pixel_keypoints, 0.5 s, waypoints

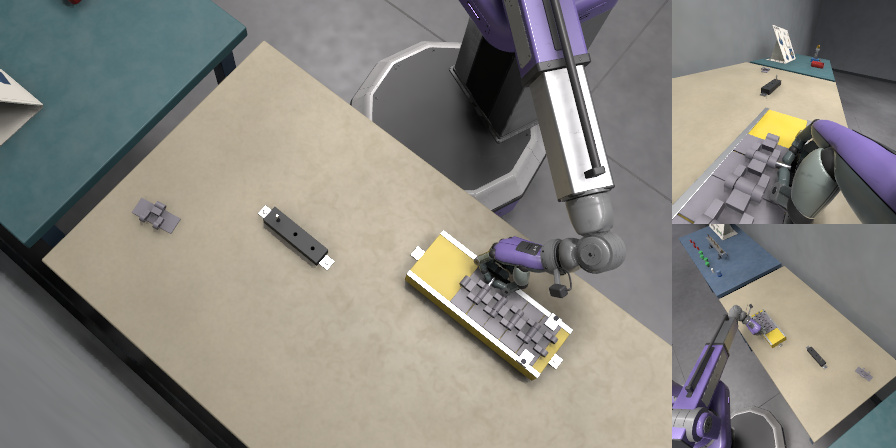R 293 114 1429, -32 63 71, -76 -61 21, 0, tips 18 37 103, 19 57 103, 7 35 81, -8 30 74, -17 31 66. Base. Camera 1426, 1 -33 -95

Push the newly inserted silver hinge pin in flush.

R682530500657594500646581501t500493501i499504501m500500500r500500499l500500501 B500500500
